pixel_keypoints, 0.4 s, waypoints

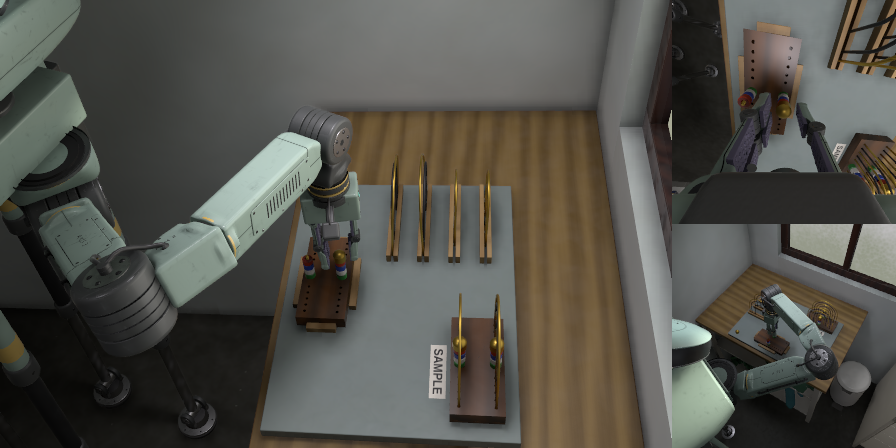R 4 42 1346, 11 67 74, 99 -9 -6, 32. Base. Camera 1126, -10 -67 -74

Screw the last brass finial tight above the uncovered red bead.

R487413481478502479514489485
